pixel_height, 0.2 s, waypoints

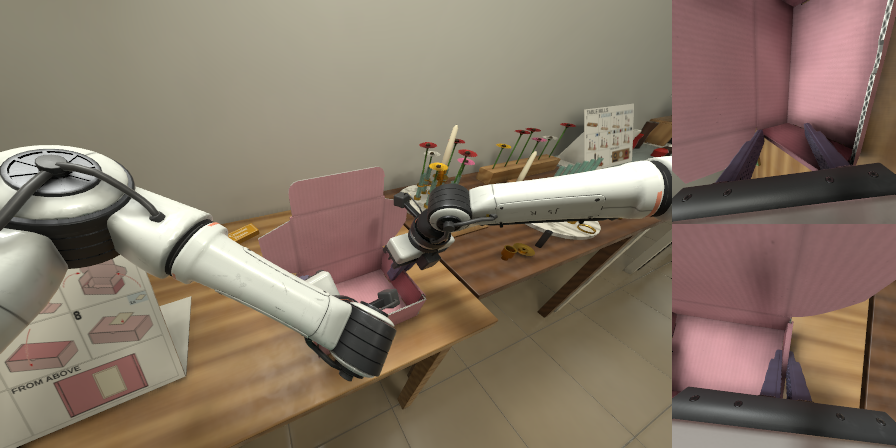R 150 446 369, -12 95 28, 92 0 39, 8. L -60 430 287, -34 68 65, 43 73 -54, 74. Camera 492, 0 62 79, 100 0 0

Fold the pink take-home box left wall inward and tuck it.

R397272043499499500497 L306306037489500499496
